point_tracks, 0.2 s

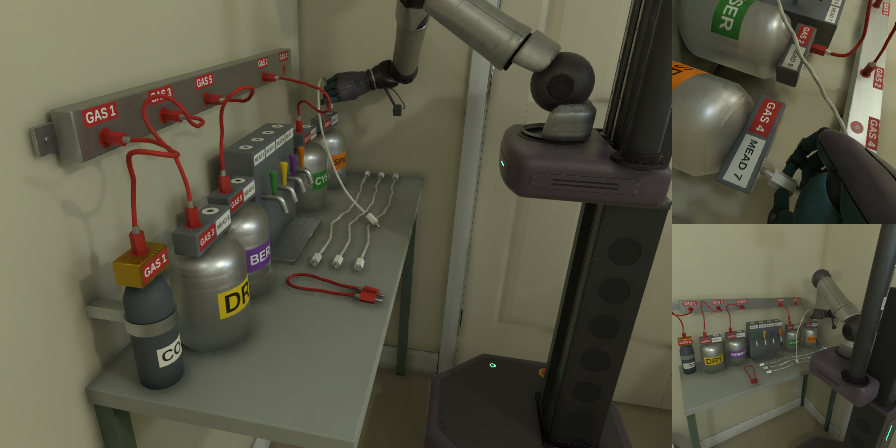R -30 -349 1426, -72 12 69, -63 31 -71, 4, tips 18 33 106, 18 58 108, 6 46 62, -10 44 56, -23 42 51. Base. Camera 508, 0 -91 -41
0: (356.0, 88.0, 1.343)
1: (327.3, 100.3, 1.434)
2: (321.9, 101.4, 1.417)
3: (0.018, 0.033, 0.106)
4: (0.018, 0.058, 0.108)
5: (0.006, 0.046, 0.062)
6: (-0.010, 0.044, 0.056)
7: (-0.023, 0.042, 0.051)
base: (0.000, 0.000, 0.000)

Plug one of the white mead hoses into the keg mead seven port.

0: (356.0, 90.1, 1.346)
1: (327.0, 102.6, 1.435)
2: (322.5, 103.5, 1.421)
3: (0.020, 0.048, 0.098)
4: (0.021, 0.043, 0.099)
5: (0.006, 0.046, 0.063)
7: (-0.022, 0.042, 0.051)
